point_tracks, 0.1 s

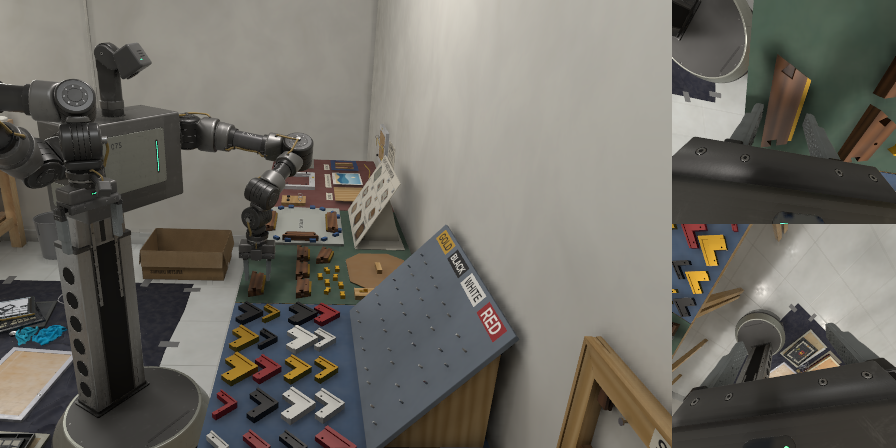R -511 31 1136, -5 93 37, -52 29 -80, 110. L -252 168 1730, -5 93 37, 100 3 6, 56. Base. Camera 1643, 5 -93 -37
0: (85.6, 183.2, 1.092)
1: (118.6, 228.4, 1.188)
2: (64.1, 247.8, 1.084)
10: (256.2, 241.2, 1.686)
11: (268.5, 275.7, 1.733)
12: (244.5, 275.1, 1.728)
base: (0.000, 0.000, 0.000)

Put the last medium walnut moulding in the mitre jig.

0: (85.7, 183.3, 1.092)
1: (118.6, 228.5, 1.188)
2: (64.1, 247.9, 1.084)
10: (256.3, 246.3, 1.693)
11: (268.5, 280.5, 1.739)
12: (244.7, 280.0, 1.735)
